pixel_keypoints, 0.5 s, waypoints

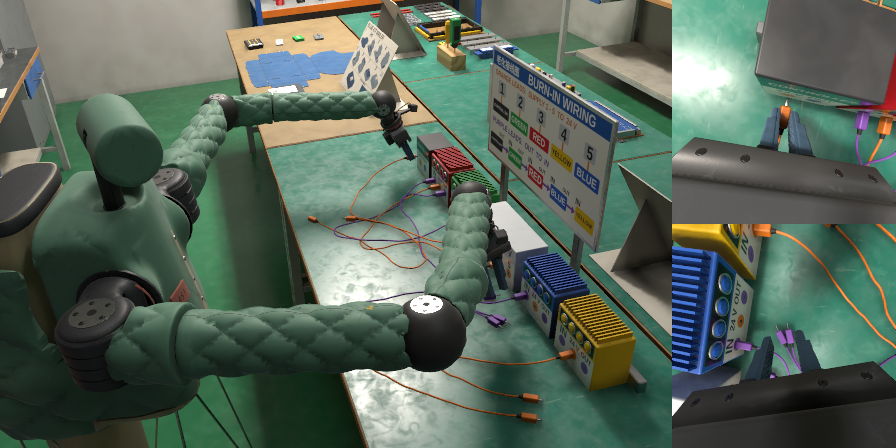R 361 144 1481, 30 94 17, -82 35 -46, 31. L 242 -226 2153, 48 70 54, 22 49 -84, 13. Camera 1024, -7 -85 -52

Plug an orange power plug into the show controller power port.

R644520500 L558364506574408509573404504
